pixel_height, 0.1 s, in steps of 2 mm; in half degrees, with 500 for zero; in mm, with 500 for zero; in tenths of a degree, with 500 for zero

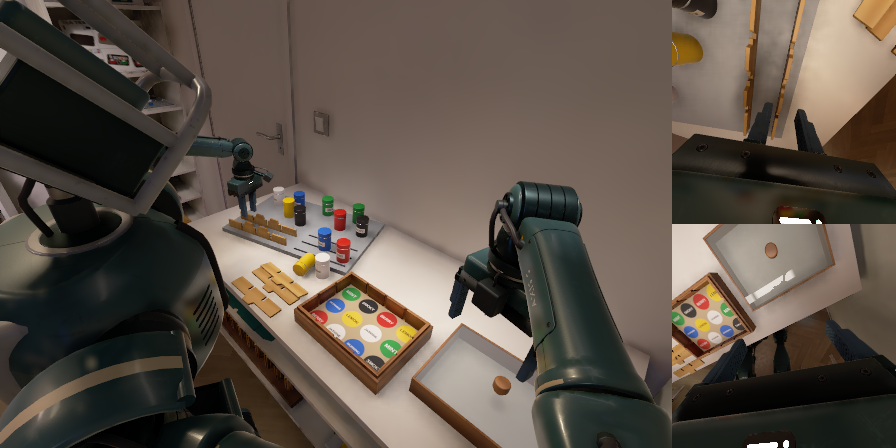R 225 383 312, 0 100 0, 48 0 -88, 110. L -280 549 955, 0 100 -1, -49 -1 -87, 32. Base. Camera 1500, 1 53 85, 100 -2 0

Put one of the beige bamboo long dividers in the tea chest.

R487336559 L248211470501500500500 B500500500
